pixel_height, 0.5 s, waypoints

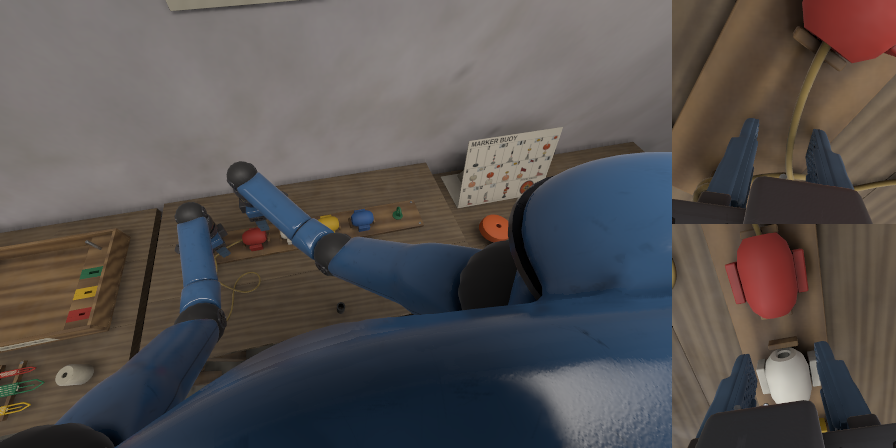R -243 718 425, 0 100 0, -20 0 98, 50. L -406 815 365, 0 100 0, 58 0 -82, 41. Base. Camera 855, 0 87 50, 100 0 0

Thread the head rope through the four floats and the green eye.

R263219137 L219250038500492500460 B500500500
